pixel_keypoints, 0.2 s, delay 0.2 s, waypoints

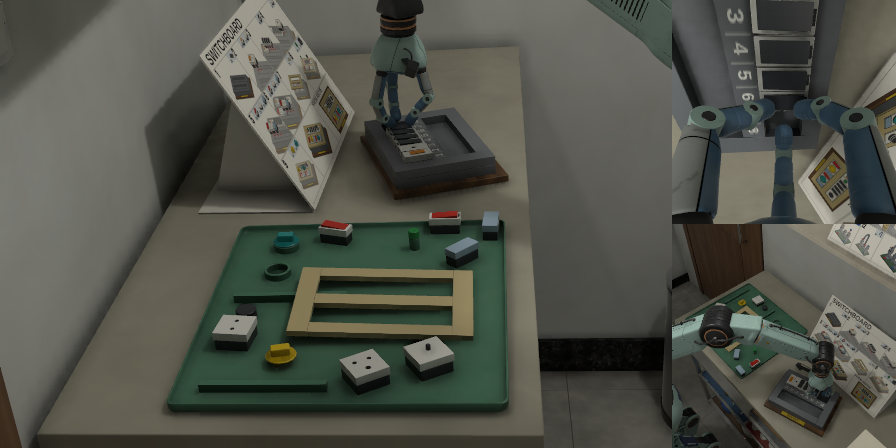R 107 -181 1908, 3 90 44, -95 -12 30, 22, tips 0 -18 145, 15 10 144, -17 10 146. Base. Camera 770, -9 -89 -45

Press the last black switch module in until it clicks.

R559222477574328477547325478t500491501i508503501m495503499 B500500500
